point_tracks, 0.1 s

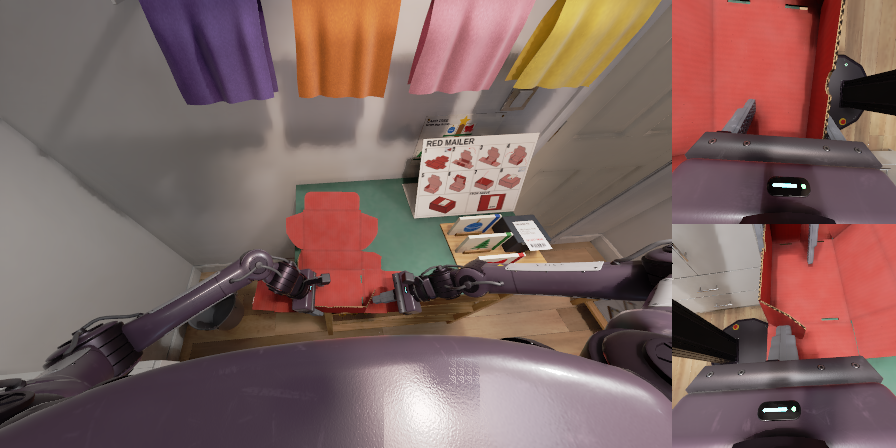R 127 233 690, -76 39 52, -4 -83 56, 0. L -53 238 716, 38 50 78, -1 84 -54, 80. Base. Head -5 56. Camera 1588, 0 -56 -83
0: (413.2, 289.6, 0.627)
1: (376.9, 302.0, 0.684)
2: (375.9, 295.4, 0.695)
10: (299.7, 287.1, 0.623)
11: (317.8, 314.1, 0.689)
12: (319.2, 282.0, 0.743)
base: (0.000, 0.000, 0.000)
head: (-0.086, 0.977)

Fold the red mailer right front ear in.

0: (400.9, 283.1, 0.638)
1: (367.7, 298.3, 0.694)
2: (366.4, 291.9, 0.705)
10: (300.2, 287.1, 0.630)
11: (318.0, 314.7, 0.694)
12: (319.5, 282.9, 0.750)
